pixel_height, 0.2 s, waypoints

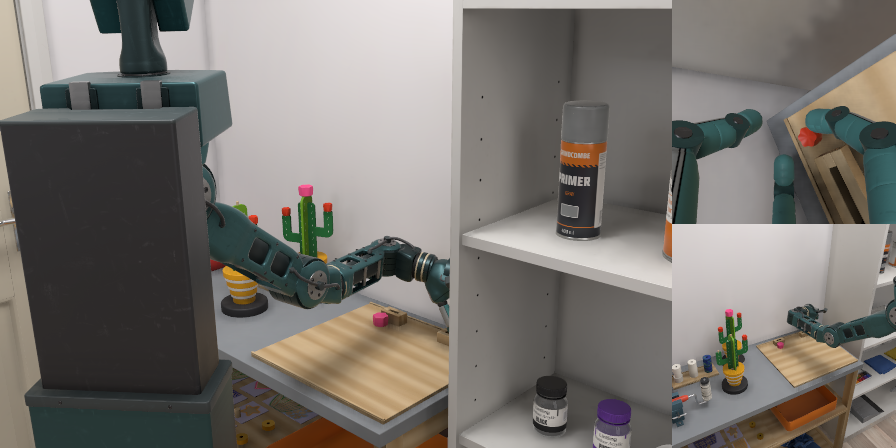R 273 662 1399, 61 74 -27, -68 67 30, 42, tips 0 -29 152, 25 15 153, -26 15 152. Base. Camera 724, -1 30 95, 100 3 0

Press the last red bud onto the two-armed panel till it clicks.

R484331053500500500499t500499500i500500500m499500500 B500500500
